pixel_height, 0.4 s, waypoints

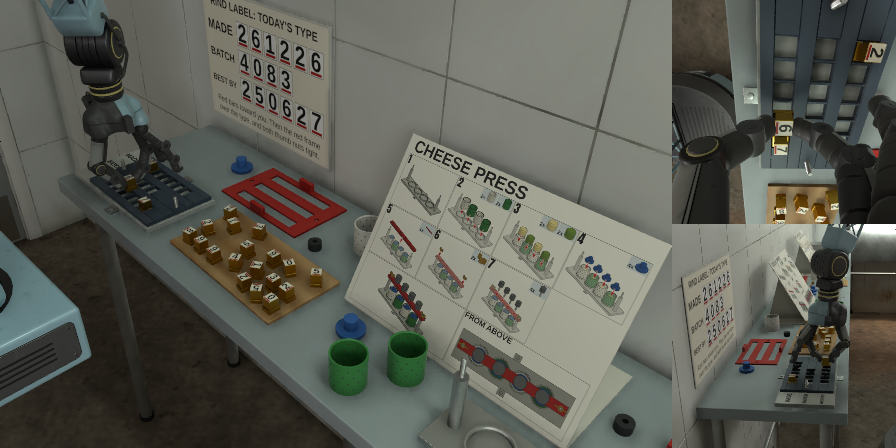R -414 664 1154, 4 100 3, 72 -5 70, 12, tips 0 -19 175, 30 95 176, 0 16 177, -30 94 176. Camera 735, 0 56 83, 100 -1 0

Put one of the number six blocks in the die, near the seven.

R128177066500501500488t500523489i500500500m500464481r500500500
